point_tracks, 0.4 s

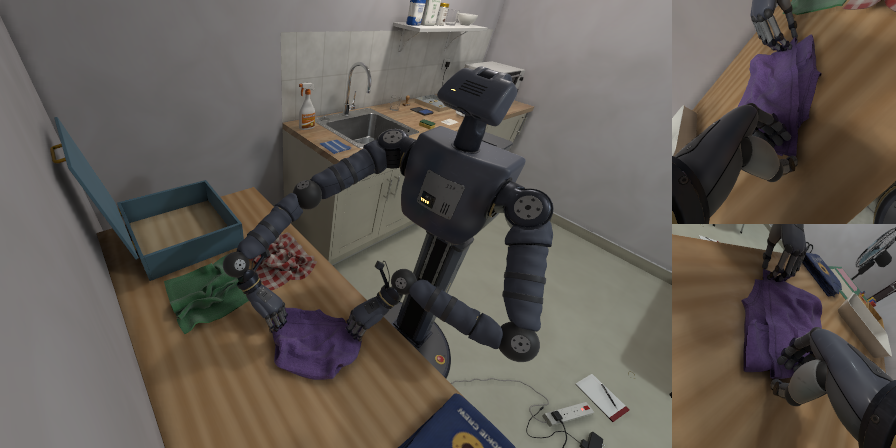R -193 297 994, -4 80 60, 87 32 -37, 24, tips 15 27 124, 21 66 125, 4 67 126, -12 68 122, -28 70 109. L 75 327 1006, -9 78 62, 92 -18 36, 25, tips 15 -27 124, 21 -67 125, 4 -66 125, -12 -67 122, -28 -70 109. Base. Camera 1690, 9 -78 -62
0: (270.1, 292.3, 0.922)
1: (267.7, 314.9, 1.002)
2: (279.0, 321.0, 0.986)
3: (0.015, 0.027, 0.124)
4: (0.021, 0.066, 0.125)
5: (0.004, 0.067, 0.126)
6: (-0.012, 0.068, 0.122)
7: (-0.028, 0.070, 0.109)
10: (364.5, 302.6, 0.932)
11: (365.0, 324.3, 1.014)
12: (352.5, 328.4, 0.998)
13: (0.015, -0.027, 0.124)
14: (0.021, -0.067, 0.125)
15: (0.004, -0.066, 0.125)
16: (-0.012, -0.067, 0.122)
17: (-0.028, -0.070, 0.109)
base: (0.000, 0.000, 0.000)

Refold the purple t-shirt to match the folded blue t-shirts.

0: (270.0, 292.4, 0.922)
1: (269.2, 315.9, 1.000)
2: (277.2, 320.2, 0.988)
3: (0.015, 0.033, 0.124)
4: (0.021, 0.058, 0.125)
5: (0.004, 0.057, 0.125)
6: (-0.012, 0.057, 0.121)
7: (-0.028, 0.061, 0.109)
10: (364.3, 303.2, 0.934)
11: (363.4, 325.2, 1.014)
12: (354.3, 328.3, 1.002)
13: (0.015, -0.034, 0.124)
14: (0.021, -0.060, 0.125)
15: (0.004, -0.058, 0.125)
16: (-0.012, -0.058, 0.122)
17: (-0.027, -0.061, 0.109)
